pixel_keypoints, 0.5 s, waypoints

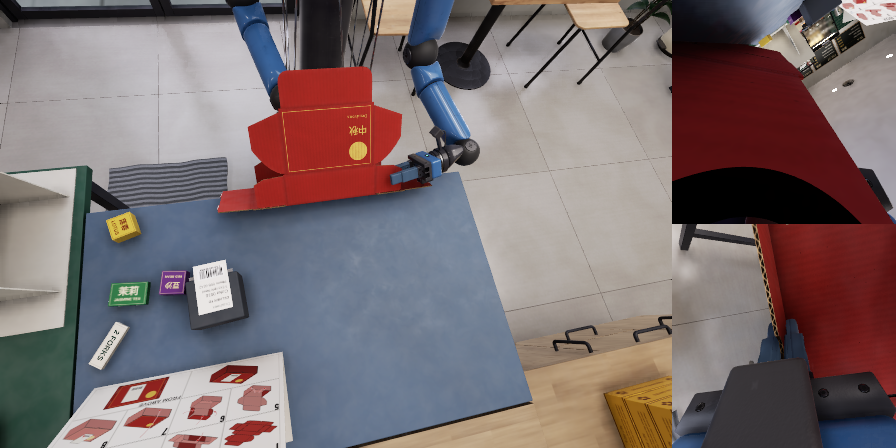R -49 -169 954, 41 77 49, 21 44 -87, 7. L 151 -129 842, -94 32 -12, 26 45 -85, 32. Base. Camera 843, 11 -31 -94

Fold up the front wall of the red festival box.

R465364501484416498484418506 L594408500559433494549422506
